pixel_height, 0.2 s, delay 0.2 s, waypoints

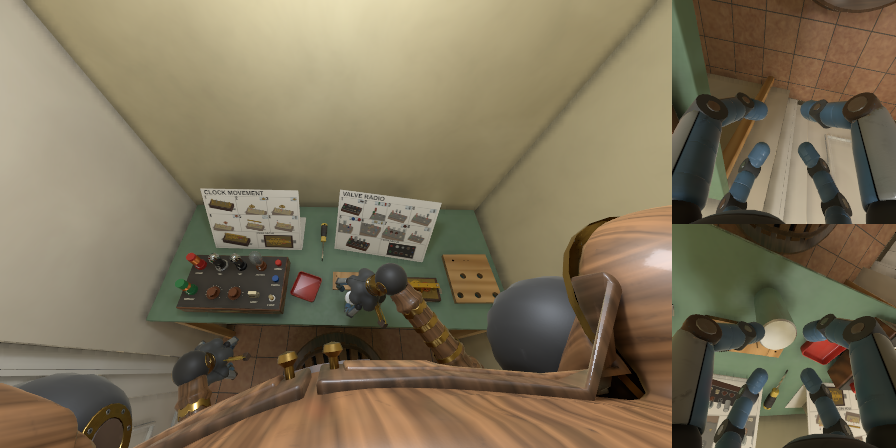R 63 835 233, -28 95 12, -87 -30 39, 68, tips 0 -44 179, 43 0 179, 0 44 179, -43 0 178. L -418 956 37, -18 98 12, 78 22 -59, 59, tips 0 40 179, 39 0 179, 0 -39 179, -39 0 179. Base. Camera 992, 0 84 54, 100 0 0

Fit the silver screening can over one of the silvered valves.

R352295140500500500499t500500500i500500500m500500500r500500500 L220357035500500500501t500500500i500500500m500500500r500500500 B500500500
